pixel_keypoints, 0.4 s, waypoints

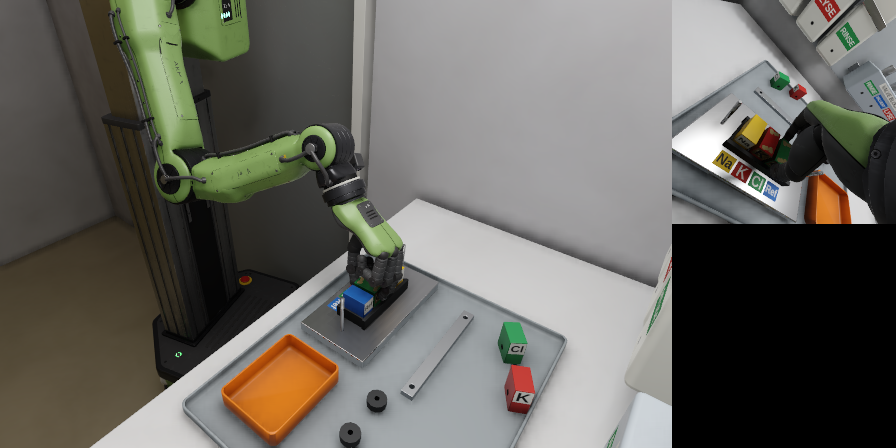R 53 94 701, -12 90 43, 78 36 -52, 23, tips 15 20 125, 15 72 126, 7 43 75, -10 40 66. Camera 537, 0 -83 -56

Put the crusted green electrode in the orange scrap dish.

R546457473526560468540571479t502521495i503477494m500500495r500500495
